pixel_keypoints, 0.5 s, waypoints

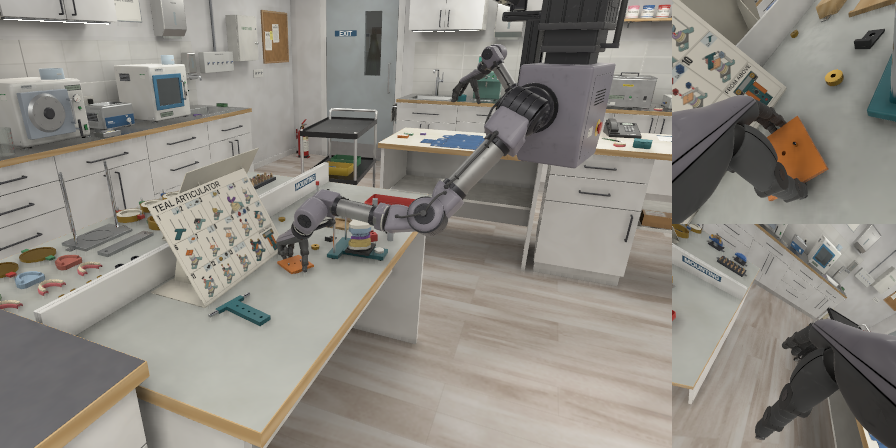R 580 -552 2007, 0 93 37, -77 -23 59, 96, tips 15 -12 123, 26 105 124, 5 106 125, -16 106 122, -40 102 103. L -124 120 1411, 0 93 37, 61 30 -73, 81, tips 15 -2 125, 25 -98 126, 5 -98 125, -11 -40 62, -27 -38 56. Base. Camera 650, 0 -93 -37

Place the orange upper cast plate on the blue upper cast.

L458490493467551497452537489t501483500i499507501m500511500r500499496l500499497 B500500500
